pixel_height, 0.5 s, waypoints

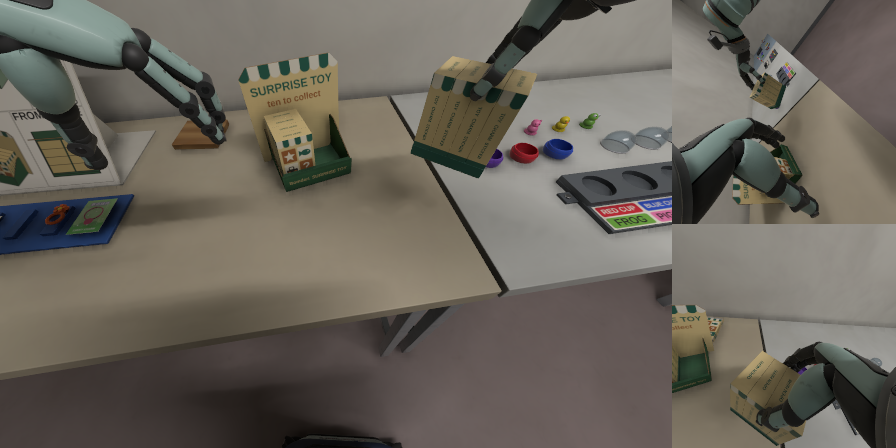R 154 113 273, -41 90 11, 51 13 85, 57, tips 13 5 104, 17 75 105, 3 75 105. L -150 115 174, -5 99 14, -93 1 -38, 80, tips 12 7 104, 17 -86 105, 3 -86 105. Base. Head 3 29. Camera 327, -2 79 61, 100 2 0

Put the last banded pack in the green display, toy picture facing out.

R351044220500554499486t500509500i500496500m500495500 L154142211500500500501t500500500i500500500m500500500 B500500500
